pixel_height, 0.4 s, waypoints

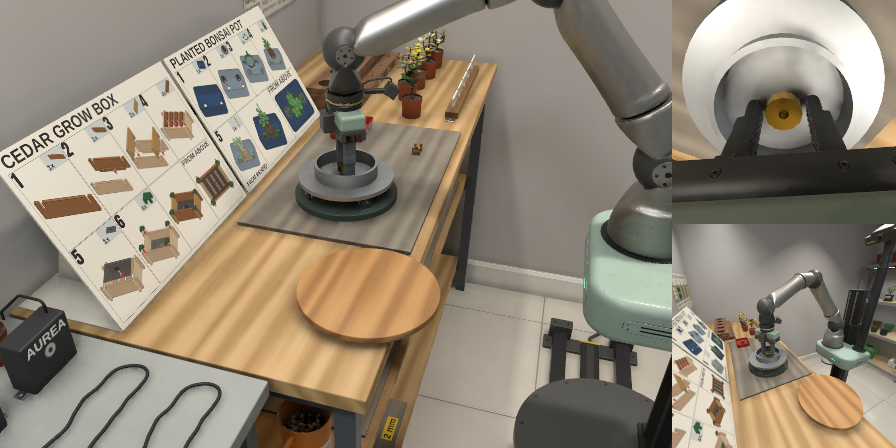R 9 559 1092, 0 100 0, 25 0 -97, 39. Base. Camera 636, -1 53 84, 100 2 0

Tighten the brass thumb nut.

R345164077500399500500
